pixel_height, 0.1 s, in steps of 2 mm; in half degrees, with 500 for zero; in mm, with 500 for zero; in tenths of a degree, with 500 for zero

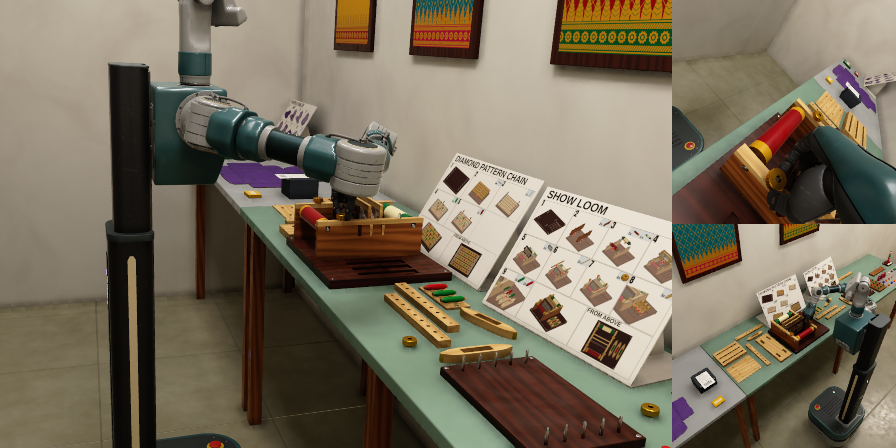R 38 405 1689, 0 100 0, -56 0 83, 14, tips 16 27 125, 15 67 125, 7 44 69, -10 41 63, -22 40 56. Base. Camera 1348, 1 25 97, 100 -5 0

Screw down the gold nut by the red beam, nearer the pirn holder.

R342212471500500500504t494498500i506503500m500500500r500500500l500500500 B500500500
